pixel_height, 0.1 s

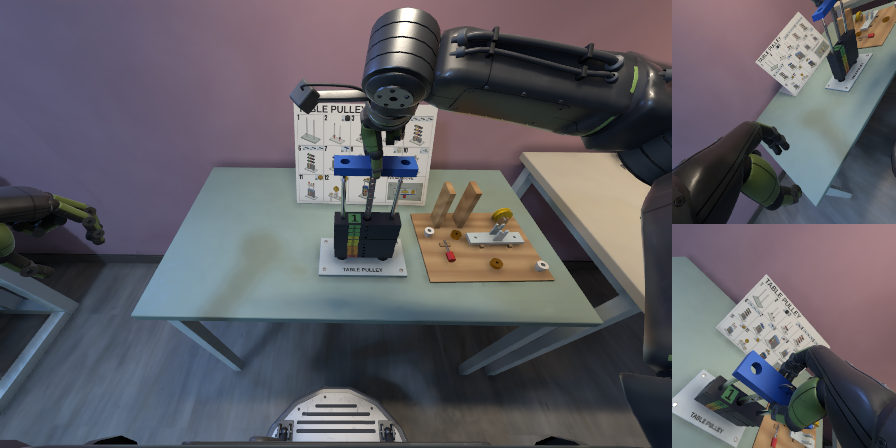R 72 271 387, 13 99 4, -1 -4 100, 35, tips 16 21 124, 24 71 125, 6 71 126, -10 43 56, -22 42 51. L -392 305 213, 0 100 0, -43 0 -90, 53, tips 15 -13 125, 24 -80 125, 6 -81 125, -10 -40 66, -21 -40 59. Base. Head 0 49. Camera 582, 0 75 66, 100 0 0

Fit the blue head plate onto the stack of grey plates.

R374164307500500500485t500522494i499491497m500489496r500499500l500500500 L068251277500500500501t500500500i500500500m500499500r500500499l500500500 B500500500
